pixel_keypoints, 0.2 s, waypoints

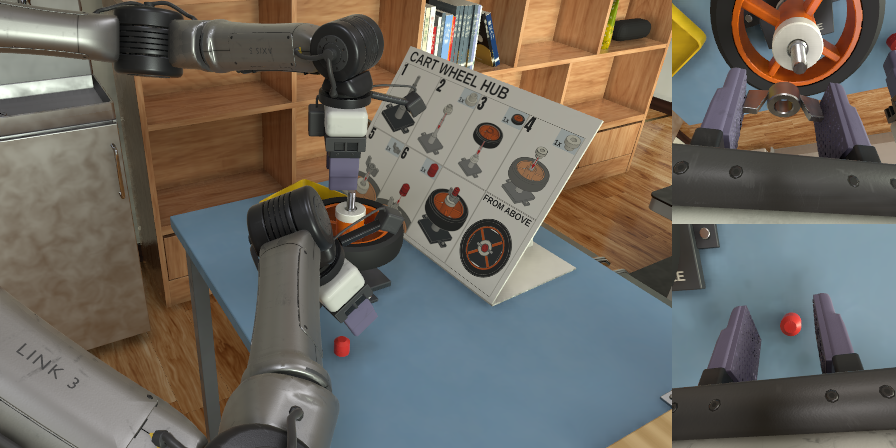R 17 108 762, 38 60 70, 58 44 -69, 44. L 8 -76 847, -4 86 52, 6 52 -85, 55. Base. Camera 556, 4 -85 -52

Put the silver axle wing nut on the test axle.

R474550501497608501526649502 L520302494517441499514410490 B500500500
